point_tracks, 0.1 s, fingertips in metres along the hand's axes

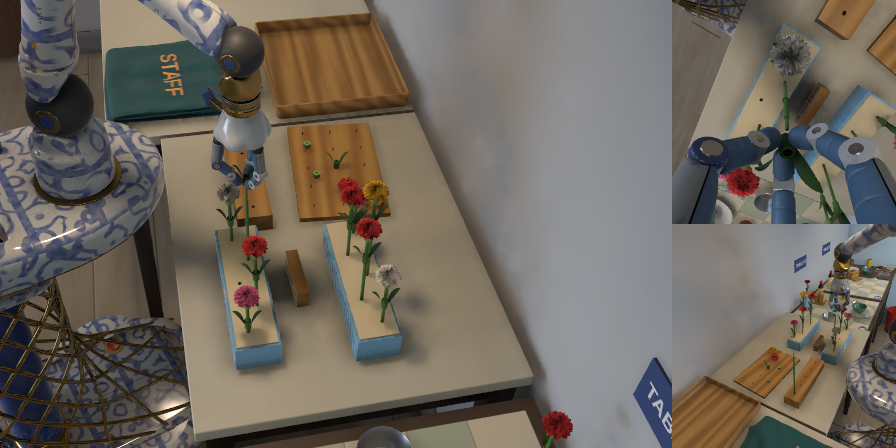R -154 -78 1399, -5 70 72, 98 -12 18, 9, tips 0 -11 146, 11 6 146, -11 6 146. Base. Camera 1225, 4 -70 -72
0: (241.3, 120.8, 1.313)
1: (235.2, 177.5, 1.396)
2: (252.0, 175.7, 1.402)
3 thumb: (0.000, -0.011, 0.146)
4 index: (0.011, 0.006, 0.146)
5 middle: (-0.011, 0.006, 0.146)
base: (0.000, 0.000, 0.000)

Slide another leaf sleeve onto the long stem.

0: (241.5, 123.4, 1.318)
1: (238.3, 179.5, 1.402)
2: (250.0, 178.1, 1.406)
3 thumb: (0.000, -0.008, 0.145)
4 index: (0.007, 0.004, 0.144)
5 middle: (-0.006, 0.003, 0.143)
